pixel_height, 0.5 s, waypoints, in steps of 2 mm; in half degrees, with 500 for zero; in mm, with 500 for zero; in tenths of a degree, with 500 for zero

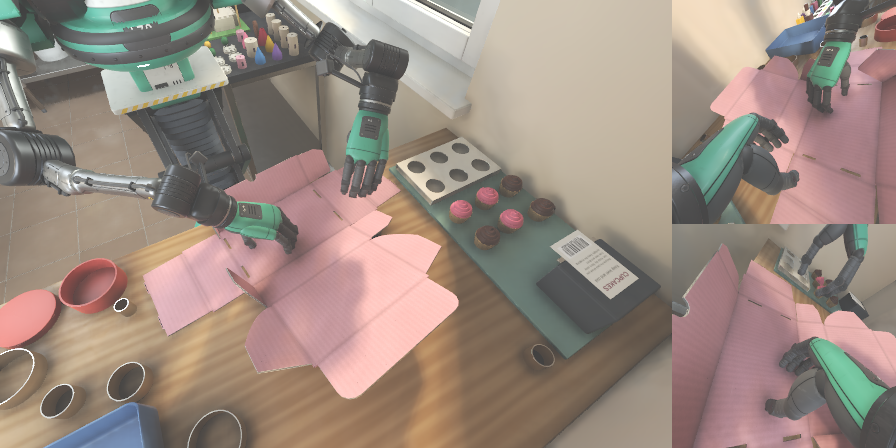R -140 530 343, 1 100 -1, 97 -1 24, 52, tips 17 9 125, 21 76 125, 4 77 125, -13 77 122, -28 79 109. L 25 444 435, -16 99 -1, 13 3 99, 44, tips 15 -17 124, 21 -76 125, 4 -77 125, -13 -77 122, -27 -79 109. Base. Camera 1397, 0 81 59, 100 0 0

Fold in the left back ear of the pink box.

R270243427501500498484t497515499i500501501m500499500r500500500 L393203457518456513499t500500500i500500500m500500500l500500500 B500500500
